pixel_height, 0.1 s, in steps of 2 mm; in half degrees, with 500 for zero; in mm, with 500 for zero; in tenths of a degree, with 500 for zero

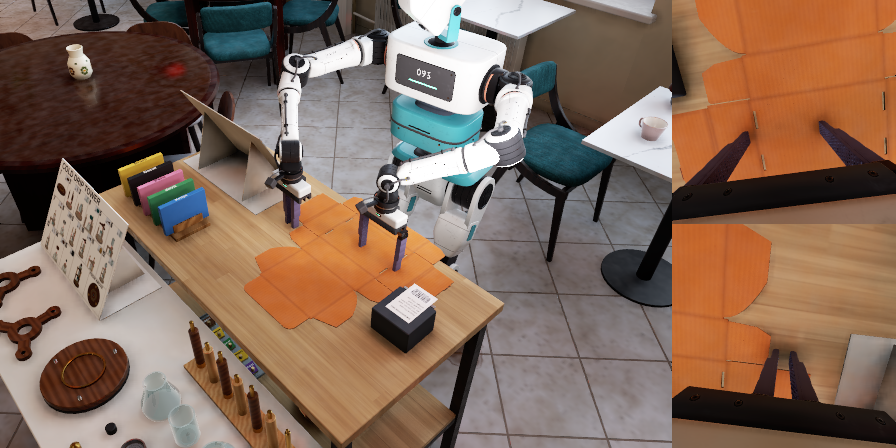R -129 1131 1361, -3 100 2, -67 -3 74, 19. L 131 1128 1211, -5 100 -5, -67 0 74, 127. Base. Camera 1943, 0 64 77, 100 -1 0

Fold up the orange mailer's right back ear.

R291221405500500500501 L378256401497499497501 B500500500
